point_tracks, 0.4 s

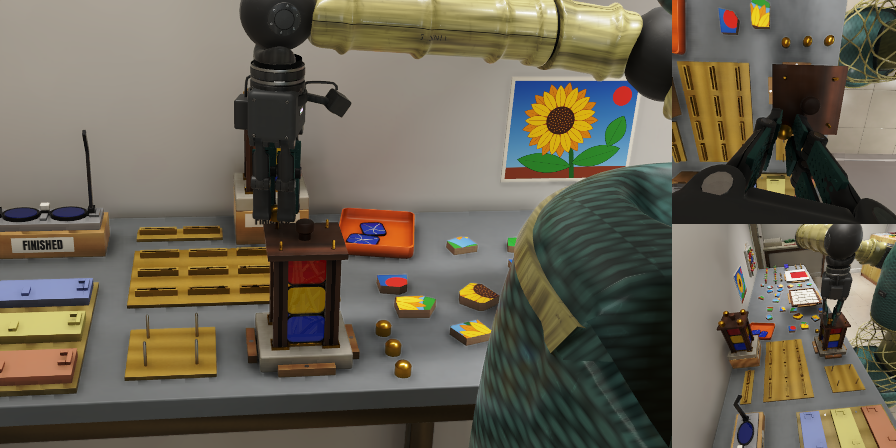R -73 -27 1156, -3 92 39, -14 39 -91, 17. Base. Camera 1426, 3 -92 -40
0: (276.4, 106.1, 1.109)
1: (278.4, 195.5, 1.173)
2: (272.5, 206.5, 1.140)
base: (0.000, 0.000, 0.000)

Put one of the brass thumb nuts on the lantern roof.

0: (276.5, 112.7, 1.113)
1: (278.0, 202.7, 1.173)
2: (273.4, 211.3, 1.147)
